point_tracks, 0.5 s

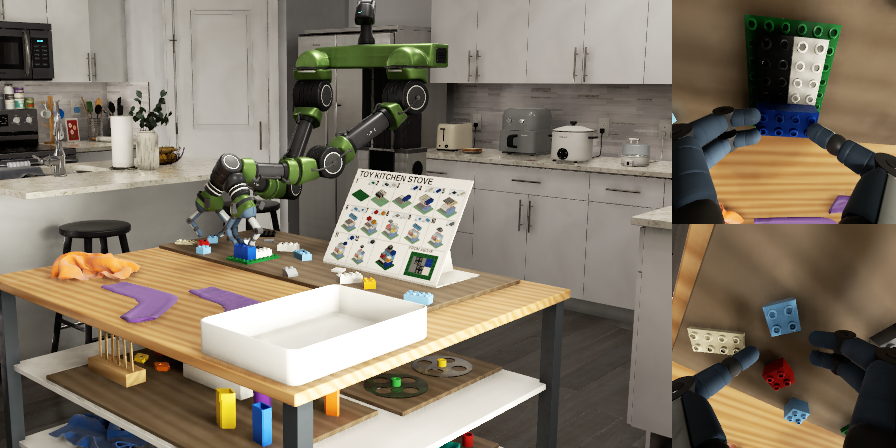R -408 41 2632, -1 98 18, 100 2 -6, 49, tips 0 -34 131, 12 32 131, -12 33 132. L -271 66 2393, 1 99 16, 72 10 -69, 44, tips 0 31 128, 12 -30 129, -12 -30 128. Base. Camera 1410, 0 -98 -18
0: (208.6, 199.2, 2.610)
1: (198.9, 235.5, 2.634)
2: (219.9, 235.9, 2.630)
3: (0.000, -0.034, 0.131)
4: (0.012, 0.032, 0.131)
5: (-0.012, 0.033, 0.132)
10: (242.2, 204.9, 2.374)
11: (250.3, 246.5, 2.371)
12: (236.3, 243.8, 2.415)
13: (0.000, 0.031, 0.128)
14: (0.012, -0.030, 0.129)
15: (-0.012, -0.030, 0.128)
base: (0.000, 0.000, 0.000)

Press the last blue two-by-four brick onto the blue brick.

0: (208.1, 199.6, 2.609)
1: (198.5, 236.0, 2.632)
2: (219.6, 236.3, 2.628)
4: (0.012, 0.032, 0.132)
5: (-0.012, 0.032, 0.132)
10: (241.7, 202.4, 2.370)
11: (250.9, 244.0, 2.367)
12: (235.8, 241.1, 2.415)
13: (0.000, 0.034, 0.132)
14: (0.012, -0.032, 0.132)
15: (-0.012, -0.032, 0.132)
